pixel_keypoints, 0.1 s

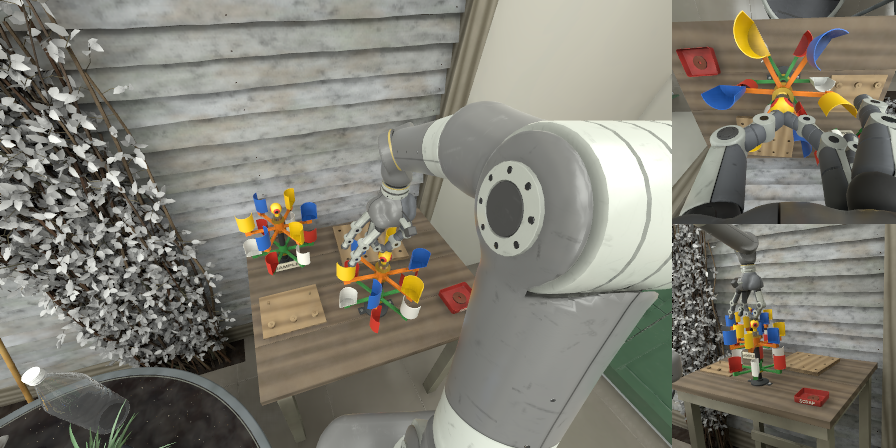R 130 58 736, 1 73 68, -97 16 -16, 0, tips 0 -11 174, 30 99 174, 0 6 176, -30 102 173. Base. Camera 840, 0 -74 -68

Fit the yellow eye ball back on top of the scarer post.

R557465472564517481537524468t500468502i500525484m500538502r500518488
